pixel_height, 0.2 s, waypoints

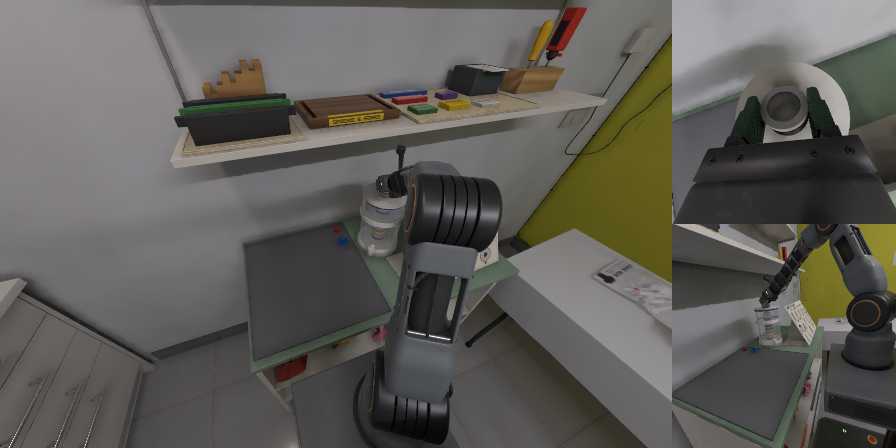R 181 437 681, -11 58 81, 99 -1 14, 52. Base. Camera 744, 0 68 73, 100 0 0

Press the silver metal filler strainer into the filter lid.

R386183307500500500492 B500500500
